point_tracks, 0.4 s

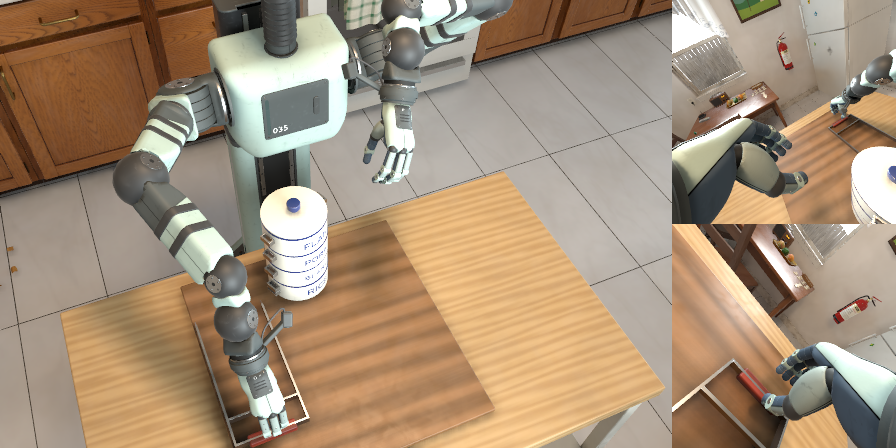R -107 325 1210, 1 61 80, 41 73 -56, 30, tips 13 19 104, 18 61 105, 3 62 105, -10 63 102. L 64 -96 1200, -41 68 60, -38 -73 57, 34, tips 13 -16 104, 18 -62 106, 4 -63 106, -10 -63 102. Base. Camera 1239, 1 -61 -79
0: (266.9, 382.1, 1.115)
1: (267.7, 399.1, 1.224)
2: (278.1, 424.6, 1.196)
3: (0.013, 0.019, 0.104)
4: (0.018, 0.061, 0.105)
5: (0.003, 0.062, 0.105)
6: (-0.010, 0.063, 0.102)
10: (405.9, 112.1, 1.128)
11: (366.2, 156.1, 1.216)
12: (379.1, 177.8, 1.185)
13: (0.013, -0.016, 0.104)
14: (0.018, -0.062, 0.106)
15: (0.004, -0.063, 0.106)
16: (-0.010, -0.063, 0.102)
base: (0.000, 0.000, 0.000)

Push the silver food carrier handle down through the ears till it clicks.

0: (268.8, 387.7, 1.123)
1: (268.7, 403.6, 1.233)
2: (279.3, 431.1, 1.202)
3: (0.013, 0.016, 0.104)
4: (0.018, 0.063, 0.105)
10: (405.2, 111.8, 1.128)
11: (365.6, 155.8, 1.216)
12: (378.5, 177.5, 1.185)
14: (0.018, -0.063, 0.105)
16: (-0.010, -0.062, 0.102)
